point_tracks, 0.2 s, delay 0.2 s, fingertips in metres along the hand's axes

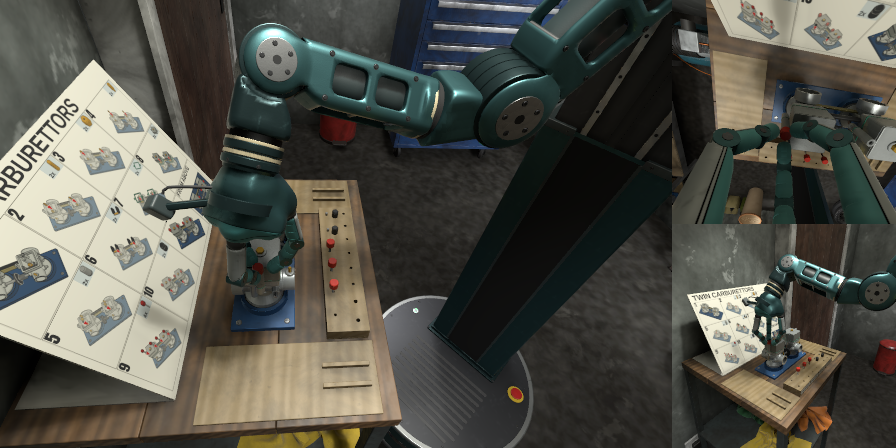R -101 55 474, -8 69 72, 27 -68 68, 17, tips 0 -15 151, 15 9 152, -15 9 153. Base. Camera 520, 8 -69 -72
0: (249.3, 196.5, 0.388)
1: (251.7, 275.9, 0.462)
2: (263.4, 254.5, 0.487)
3 thumb: (0.000, -0.015, 0.151)
4 index: (0.015, 0.009, 0.152)
5 middle: (-0.015, 0.009, 0.153)
base: (0.000, 0.000, 0.000)

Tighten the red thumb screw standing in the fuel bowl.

0: (248.2, 196.0, 0.389)
1: (262.1, 274.4, 0.465)
2: (251.1, 254.9, 0.485)
4 index: (0.015, 0.008, 0.152)
5 middle: (-0.015, 0.009, 0.152)
